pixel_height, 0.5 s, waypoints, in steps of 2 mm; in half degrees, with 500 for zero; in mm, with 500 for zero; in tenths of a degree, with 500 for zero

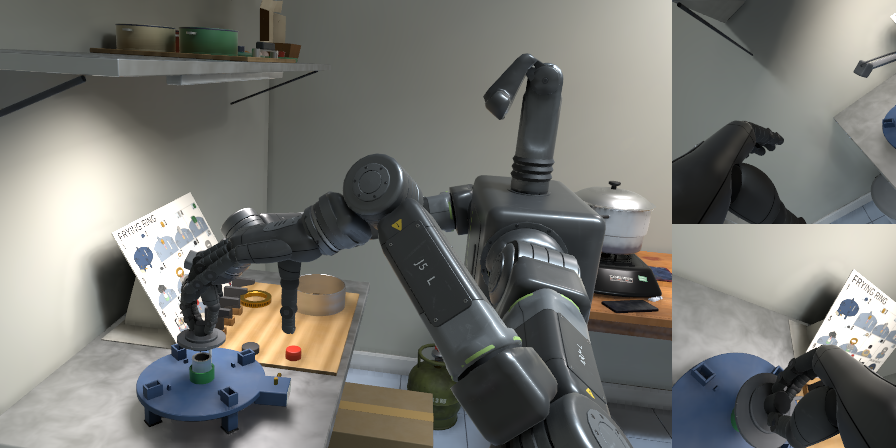R -224 484 952, 0 100 -1, -79 1 61, 17, tips 15 29 124, 24 62 125, 5 60 126, -11 43 56, -22 42 51. L -95 287 621, -29 95 5, 94 30 -15, 96, tips 15 12 123, 21 -106 124, 4 -106 125, -13 -107 122, -28 -104 102. Base. Camera 1510, 2 28 96, 100 -5 0

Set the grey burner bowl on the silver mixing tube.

R200327510500502500485t502528490i497486495m500487494r500500500l500500500 L244304611500500500500 B500500500
